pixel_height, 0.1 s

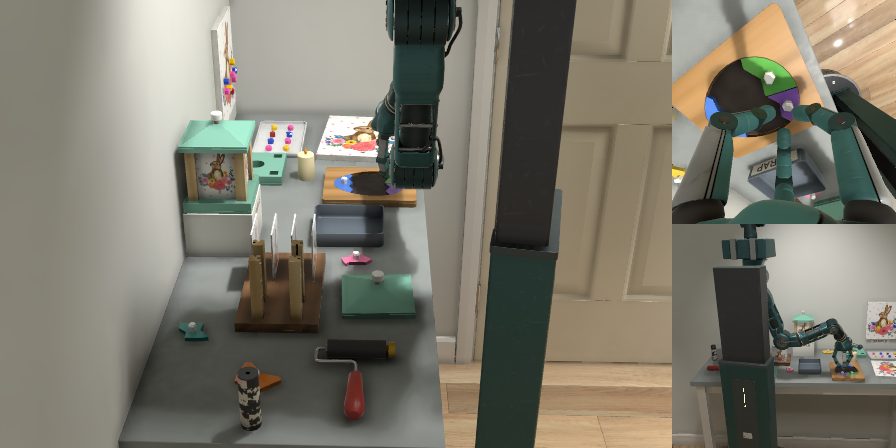R 119 904 1910, 0 100 2, 46 2 -89, 25, tips 0 -21 152, 18 10 152, -19 11 152. Base. Camera 974, -1 48 88, 100 1 0

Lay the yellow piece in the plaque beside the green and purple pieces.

R378157095509487501499t500500500i500500500m500499500 B500500500
